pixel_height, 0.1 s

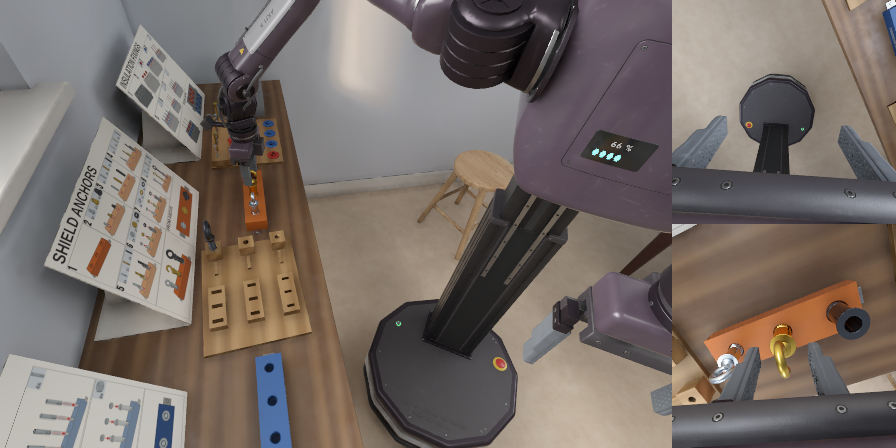R -199 624 725, 0 100 0, 8 0 100, 46. L 275 346 120, 0 100 0, -92 0 39, 110. Base. Camera 730, 4 75 67, 100 -5 0

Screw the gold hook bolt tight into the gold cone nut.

R250174106500479500460 L596373385500500500500
